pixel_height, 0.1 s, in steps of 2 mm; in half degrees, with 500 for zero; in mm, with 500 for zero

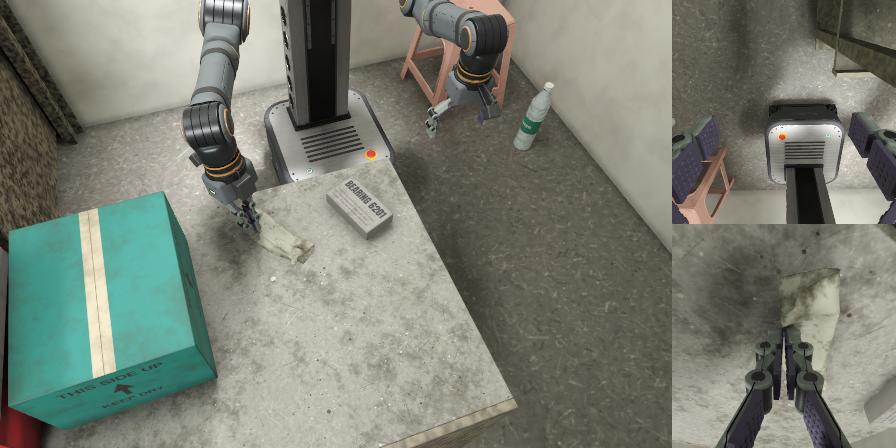R -155 774 502, 17 97 -15, 66 0 75, 1. L 261 762 738, 0 100 0, -95 0 -32, 106. Camera 1590, 1 84 55, 100 -1 0

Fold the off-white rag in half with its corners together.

R247220410502500501499 L455128414500500500500
